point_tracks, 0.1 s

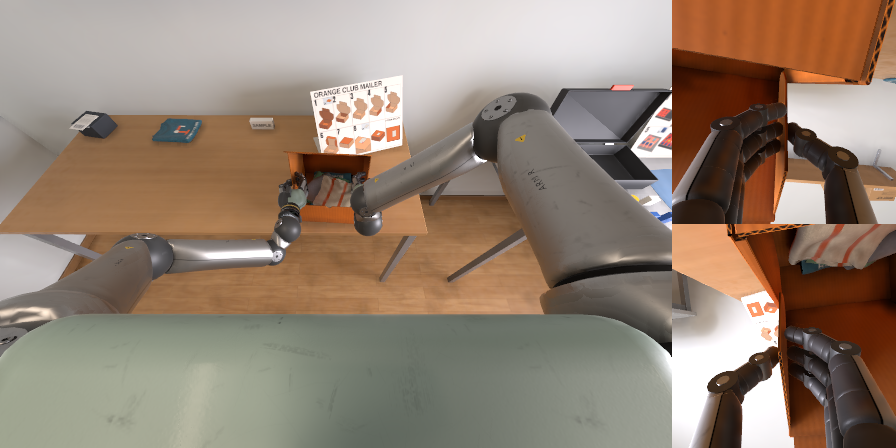R 104 -148 774, 9 -61 79, -99 -11 2, 4, tips 0 -11 144, 23 10 146, 0 11 146, -23 10 146. L -148 -157 809, -3 -74 67, -100 8 4, 0, tips 0 8 144, 23 -7 145, 0 -8 146, -23 -8 146. Base. Head 0 60. Camera 1621, 0 -49 -87
0: (366.0, 198.3, 0.679)
1: (368.7, 180.6, 0.773)
2: (361.7, 179.9, 0.774)
3: (0.000, -0.011, 0.144)
4: (0.023, 0.010, 0.146)
5: (0.000, 0.011, 0.146)
6: (-0.023, 0.010, 0.146)
10: (290.7, 202.1, 0.729)
11: (291.3, 179.8, 0.810)
12: (296.8, 179.4, 0.809)
13: (0.000, 0.008, 0.144)
14: (0.023, -0.007, 0.145)
15: (0.000, -0.008, 0.146)
16: (-0.023, -0.008, 0.146)
base: (0.000, 0.000, 0.000)
head: (0.001, 1.051)

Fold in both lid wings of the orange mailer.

0: (367.0, 199.1, 0.676)
1: (370.0, 181.2, 0.771)
2: (361.5, 180.5, 0.772)
3: (0.000, -0.015, 0.143)
4: (0.023, 0.014, 0.146)
5: (0.000, 0.015, 0.146)
6: (-0.023, 0.014, 0.146)
10: (290.8, 202.2, 0.729)
11: (291.4, 179.9, 0.810)
12: (296.9, 179.4, 0.809)
13: (0.000, -0.002, 0.138)
14: (0.023, -0.005, 0.145)
15: (0.000, -0.002, 0.143)
16: (-0.023, -0.001, 0.143)
